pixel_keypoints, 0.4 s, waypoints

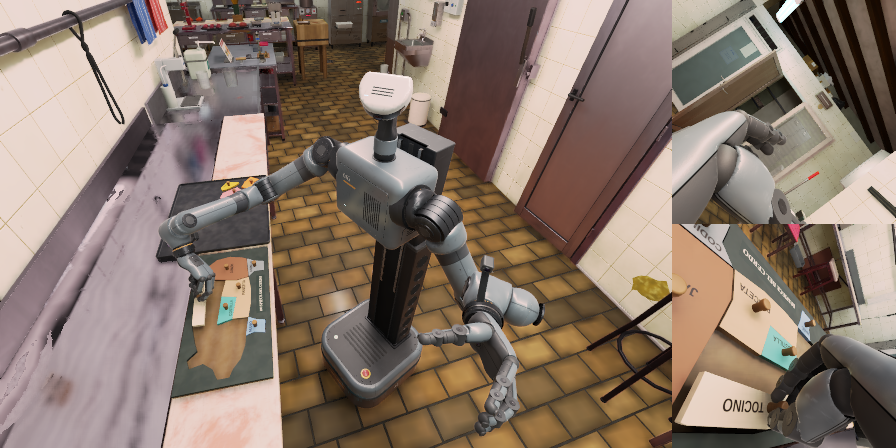R -435 225 996, -21 94 26, 93 28 -25, 6, tips 17 35 124, 24 57 124, 6 58 125, -14 43 57. L 165 203 430, -88 17 -44, -46 -49 74, 96, tips 17 13 122, 29 -106 123, 6 -107 125, -18 -107 121. Base. Camera 874, -1 -75 -66

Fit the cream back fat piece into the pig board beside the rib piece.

R369555507363604505367608508t500511497i500496498m500493497r500500500 L673675500
